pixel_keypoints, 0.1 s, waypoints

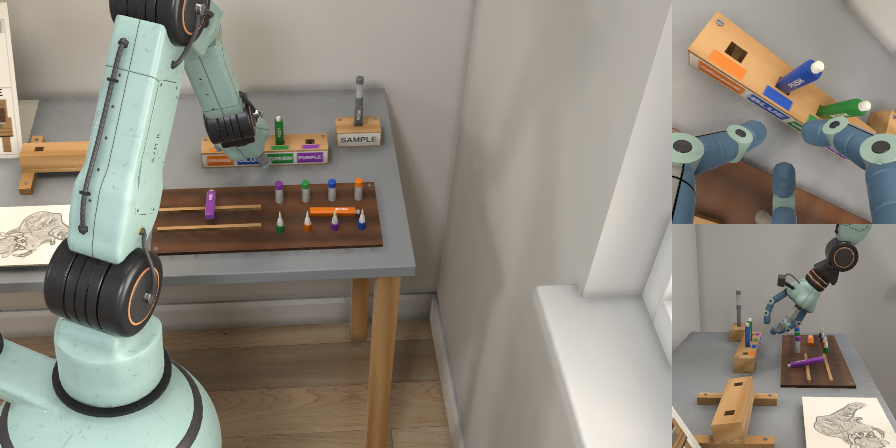R -161 -149 1744, 4 8 100, 98 -17 -3, 31, tips 0 -23 146, 20 12 147, -21 12 147. Base. Camera 2015, 1 -71 -70

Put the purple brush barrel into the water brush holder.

R382340503383404492406399492t500500500m500500500 B500500500
